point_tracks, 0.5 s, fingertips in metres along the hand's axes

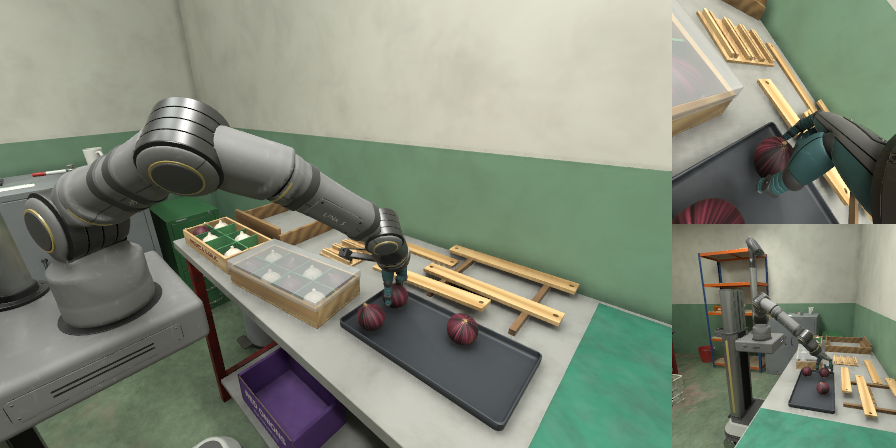R 128 147 687, 5 92 38, 51 -35 79, 42, tips 12 2 105, 12 77 106, 5 37 62. Base. Camera 1204, -4 -92 -38
0: (395.2, 240.8, 0.641)
1: (388.4, 298.4, 0.663)
2: (398.8, 283.4, 0.712)
3 thumb: (0.012, 0.002, 0.105)
4 index: (0.012, 0.077, 0.106)
5 middle: (0.005, 0.037, 0.062)
base: (0.000, 0.000, 0.000)

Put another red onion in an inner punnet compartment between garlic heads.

0: (395.1, 240.9, 0.641)
1: (389.2, 297.3, 0.666)
2: (398.1, 284.6, 0.708)
3 thumb: (0.013, 0.009, 0.105)
4 index: (0.012, 0.072, 0.106)
